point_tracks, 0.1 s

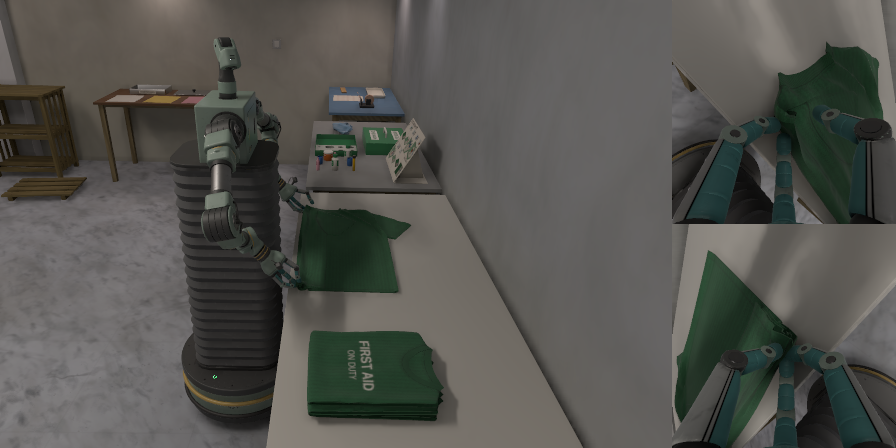R -143 207 1732, 69 64 33, -72 63 30, 3, tips 0 -10 146, 6 7 145, -6 7 145. L -149 -76 2304, 69 65 33, 73 -62 -30, 31, tips 0 45 146, 11 -6 147, -11 -7 147. Base. Camera 983, 2 -90 -44
0: (270.4, 260.2, 1.692)
1: (297.3, 279.0, 1.728)
2: (292.9, 282.7, 1.735)
3: (0.000, -0.010, 0.146)
4: (0.006, 0.007, 0.145)
5: (-0.006, 0.007, 0.145)
10: (285.5, 190.1, 2.265)
11: (307.5, 203.6, 2.296)
12: (299.9, 210.4, 2.312)
13: (0.000, 0.045, 0.146)
14: (0.011, -0.006, 0.147)
15: (-0.011, -0.007, 0.147)
base: (0.000, 0.000, 0.000)

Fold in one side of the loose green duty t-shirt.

0: (270.4, 260.2, 1.692)
1: (298.7, 277.8, 1.726)
2: (291.4, 284.0, 1.737)
3: (0.000, -0.026, 0.146)
4: (0.012, 0.007, 0.147)
5: (-0.012, 0.006, 0.147)
14: (0.012, -0.006, 0.147)
